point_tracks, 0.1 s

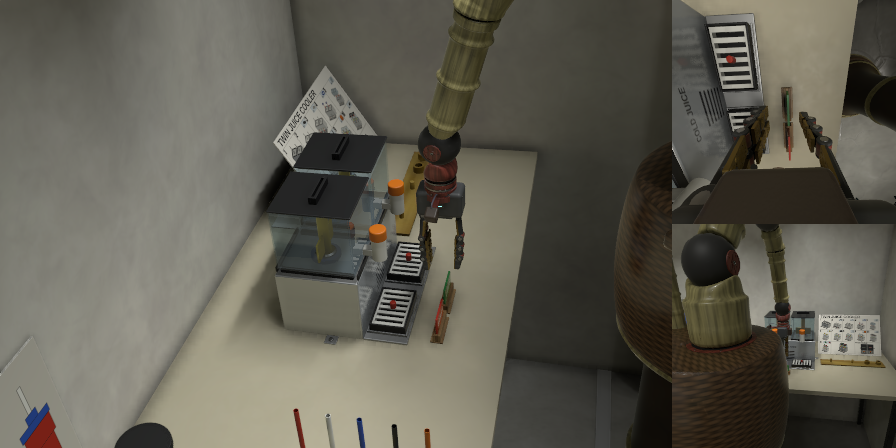R 225 71 1666, 10 81 57, 95 8 -28, 50. Base. Camera 1164, -10 -81 -58
0: (440.2, 210.1, 1.597)
1: (425.3, 255.2, 1.676)
2: (458.0, 258.4, 1.656)
base: (0.000, 0.000, 0.000)

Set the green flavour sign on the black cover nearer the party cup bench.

0: (444.0, 218.8, 1.604)
1: (428.7, 263.2, 1.683)
2: (461.4, 266.5, 1.663)
